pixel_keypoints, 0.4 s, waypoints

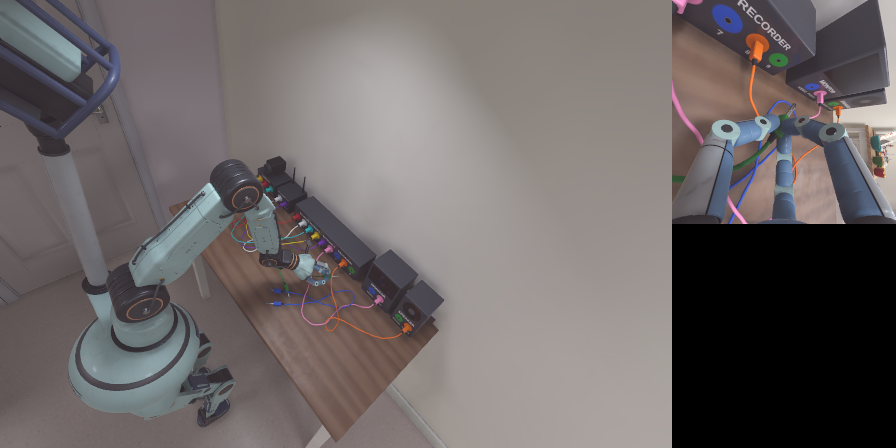R -37 196 1182, 74 38 56, 43 37 -82, 6, tips 0 -14 145, 5 2 142, -12 7 145. Base. Camera 1889, 18 -67 -72

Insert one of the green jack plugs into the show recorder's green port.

R475574498496575509499578519t499520488i494496496m521479480 B500500500
